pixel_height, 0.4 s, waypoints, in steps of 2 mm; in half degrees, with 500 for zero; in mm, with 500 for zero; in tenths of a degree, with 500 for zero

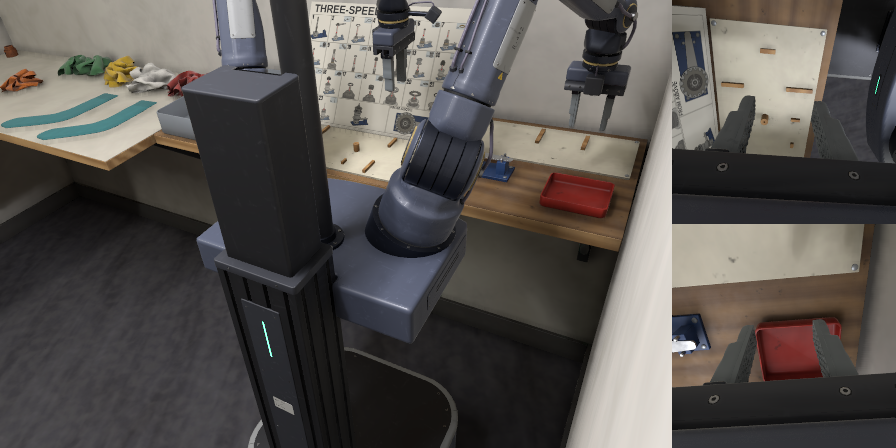R 489 526 1031, 0 100 1, 86 0 -51, 50. L 93 437 1136, 0 100 0, -51 0 -86, 50. Base. Camera 1501, -5 58 81, 100 9 0

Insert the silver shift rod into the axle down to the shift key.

done
